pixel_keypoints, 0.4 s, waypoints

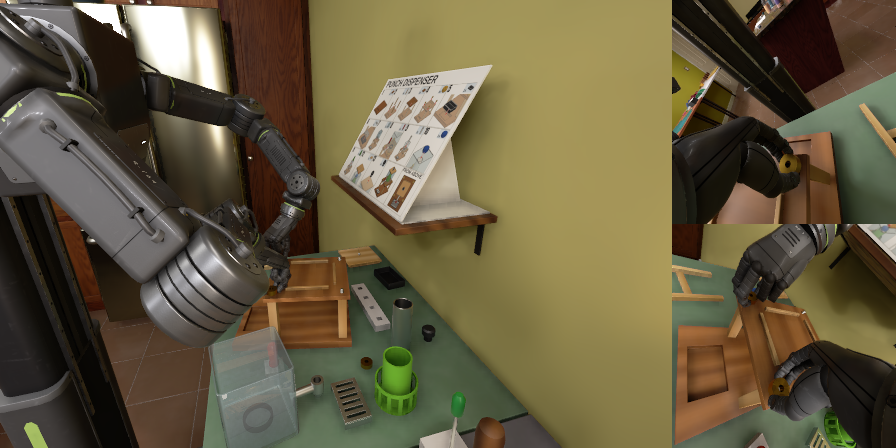R -146 144 735, -5 95 31, 76 -17 63, 18, tips 13 24 104, 20 54 105, 5 56 105, -8 35 47, -18 35 43. L -152 88 883, 9 91 40, 80 -31 52, 19, tips 13 -23 104, 20 -55 105, 5 -54 105, -8 -36 47, -18 -35 43. Base. Camera 549, -2 -93 -36

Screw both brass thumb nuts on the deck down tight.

R434519500430597506439593493t502517495i499493498m500491497r500500500l500500500 L435485503448545491438548508t501483495i499510497m500506498r500500500l500500500 B500500500
